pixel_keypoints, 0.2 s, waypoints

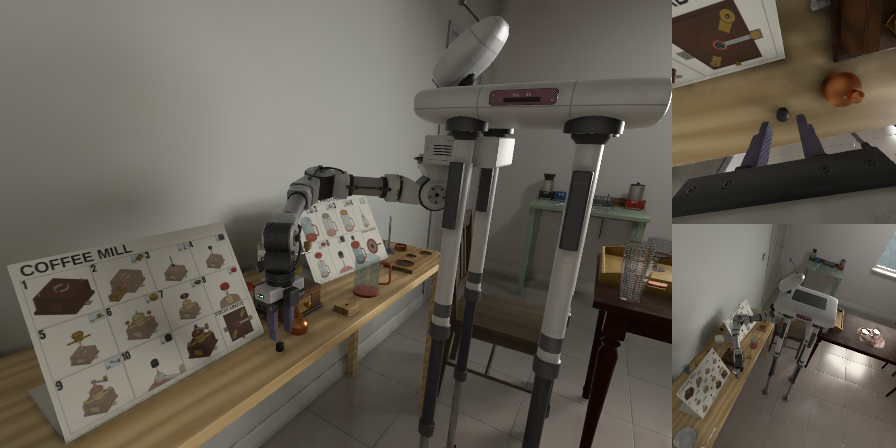R -127 246 822, -2 97 24, 60 -18 78, 35. Base. Camera 490, 3 -97 -24

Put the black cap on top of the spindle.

R443591502 B500500500
